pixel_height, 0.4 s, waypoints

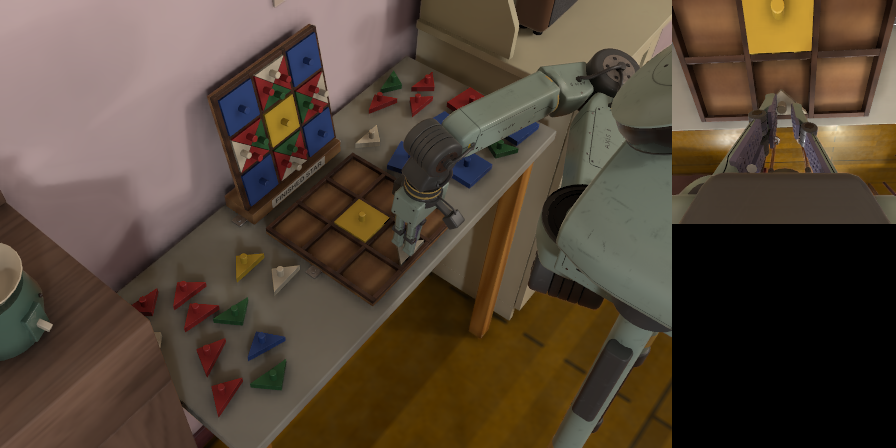R 119 1081 851, -8 99 7, 68 1 73, 18. Base. Camera 1133, -1 77 63, 100 1 0

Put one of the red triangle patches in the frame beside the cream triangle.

R392244069500500500512 B500500500
